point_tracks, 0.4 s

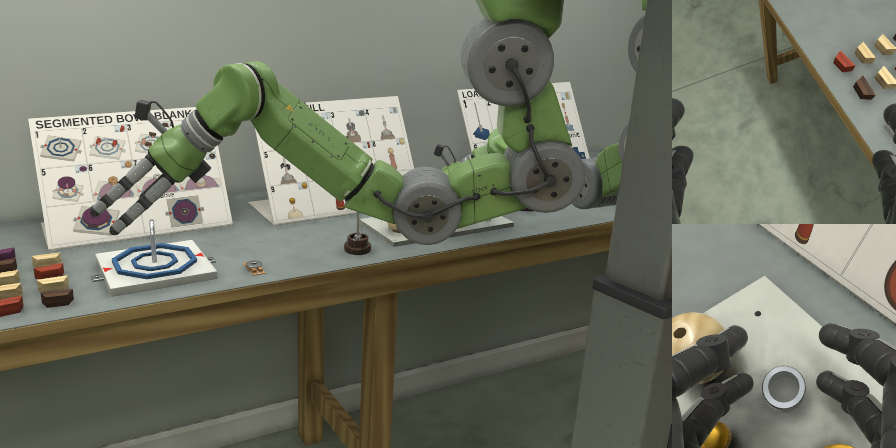R 192 -50 1775, -78 50 38, 24 -33 91, 46, tips 18 -31 147, 18 31 147, -18 31 146, -18 -31 147. L -317 -34 1096, -75 61 24, 3 -34 94, 126, tips 18 74 147, 18 -74 147, -18 -74 147, -18 74 147. Base. Camera 603, 2 -94 -34
0: (455.6, 176.5, 1.729)
1: (412.1, 206.6, 1.745)
2: (416.0, 198.4, 1.806)
3: (0.018, -0.031, 0.147)
4: (0.018, 0.031, 0.147)
5: (-0.018, 0.031, 0.146)
6: (-0.018, -0.031, 0.147)
10: (179.7, 149.6, 1.066)
11: (137.2, 186.2, 1.164)
12: (107.7, 216.5, 1.027)
13: (0.018, 0.074, 0.147)
14: (0.018, -0.074, 0.147)
15: (-0.018, -0.074, 0.147)
16: (-0.018, 0.074, 0.147)
base: (0.000, 0.000, 0.000)

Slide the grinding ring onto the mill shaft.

0: (454.8, 181.6, 1.733)
1: (411.3, 211.5, 1.749)
2: (415.3, 203.1, 1.809)
10: (179.7, 149.6, 1.066)
11: (137.2, 186.2, 1.164)
12: (107.8, 216.6, 1.027)
